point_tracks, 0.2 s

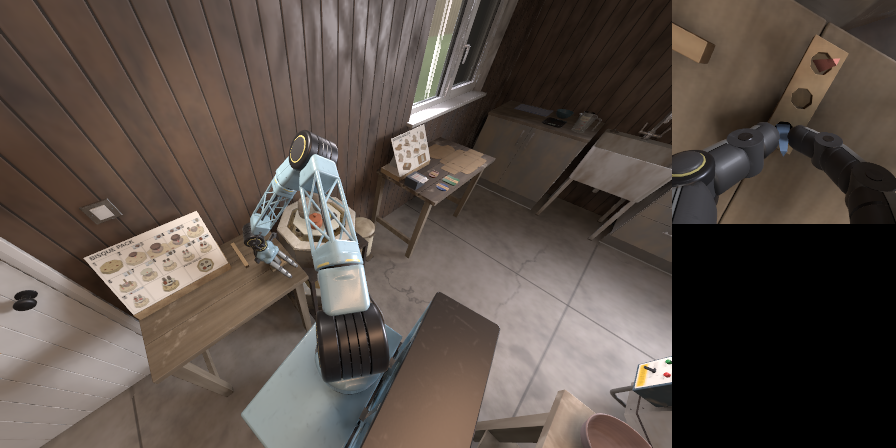R -329 202 1169, 7 57 82, 91 31 -28, 6, tips 0 -16 176, 30 121 160, 0 13 179, -30 124 158. Base. Head -52 46. Camera 1031, 0 -69 -72
0: (264.5, 251.1, 1.070)
1: (269.9, 260.9, 1.172)
2: (274.0, 262.6, 1.165)
3: (0.000, -0.016, 0.176)
4: (0.030, 0.121, 0.160)
5: (0.000, 0.013, 0.179)
6: (-0.030, 0.124, 0.158)
base: (0.000, 0.000, 0.000)
head: (-0.913, 0.803)

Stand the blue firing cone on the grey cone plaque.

0: (264.5, 251.1, 1.070)
1: (270.3, 261.1, 1.172)
2: (273.6, 262.5, 1.166)
3: (0.000, -0.015, 0.175)
4: (0.030, 0.121, 0.161)
5: (0.000, 0.010, 0.177)
6: (-0.030, 0.118, 0.163)
